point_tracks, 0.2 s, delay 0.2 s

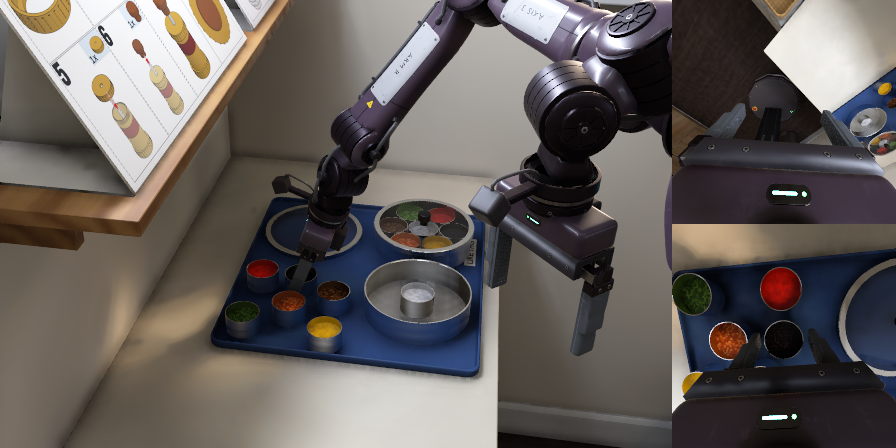R -60 81 1476, -34 76 55, 17 -53 83, 68. L 196 80 830, -1 84 54, -52 -46 72, 110. Base. Camera 908, 1 -84 -54
0: (323.3, 216.7, 1.410)
1: (294.8, 284.9, 1.440)
2: (305.0, 255.5, 1.513)
10: (554.7, 198.8, 0.766)
11: (493.4, 271.3, 0.877)
12: (585.7, 342.9, 0.783)
base: (0.000, 0.000, 0.000)

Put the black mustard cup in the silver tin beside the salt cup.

0: (323.6, 217.9, 1.411)
1: (297.8, 278.0, 1.460)
2: (302.6, 264.1, 1.495)
10: (555.8, 199.0, 0.765)
11: (494.1, 271.4, 0.876)
12: (586.5, 343.2, 0.783)
